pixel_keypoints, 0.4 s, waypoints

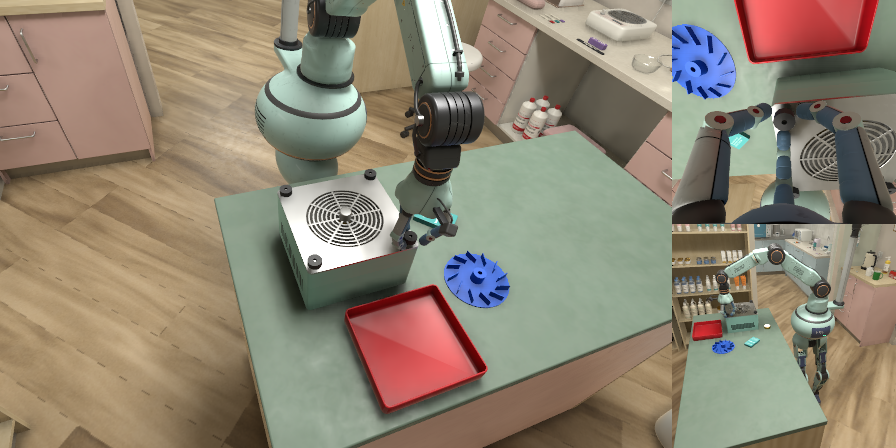R 140 21 748, -7 67 74, -96 -24 13, 33, tips 0 -24 147, 21 13 146, -21 12 146. Base. Camera 1560, 7 -67 -74

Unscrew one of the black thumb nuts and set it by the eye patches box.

R588444500579527488567503511t500507500i495497500m505497500 B500500500
